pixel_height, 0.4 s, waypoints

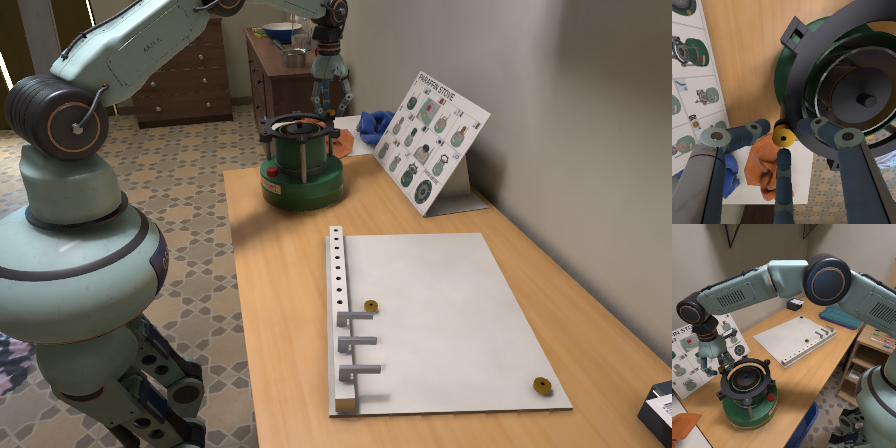R -20 423 1265, 0 100 0, -96 0 28, 37, tips 0 -26 147, 23 13 147, -23 13 147. Base. Camera 644, 0 53 85, 100 1 0

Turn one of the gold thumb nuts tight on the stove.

R329109222500404500499t500500500i499500499m500500500 B500500500
